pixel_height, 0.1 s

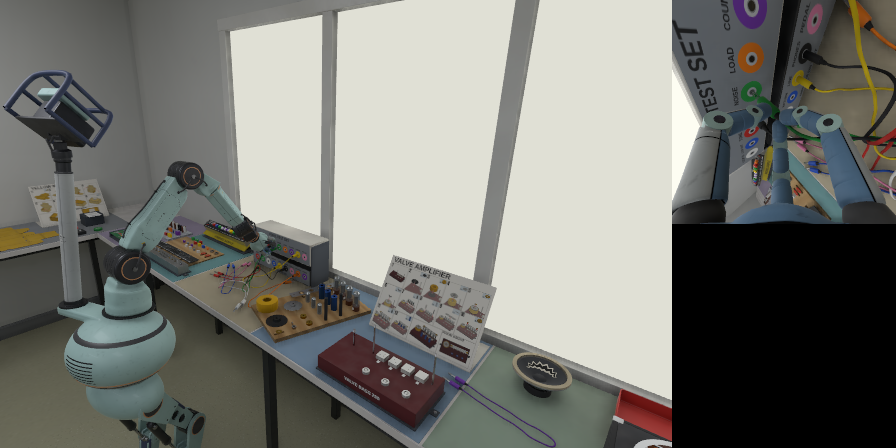R -321 703 1701, 31 70 64, -71 62 -33, 10, tips 0 -25 147, 7 -1 142, -8 -1 142. Base. Camera 857, 1 31 95, 100 -2 0

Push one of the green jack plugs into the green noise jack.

R268249154500500500502t500500500i485498491m515499491
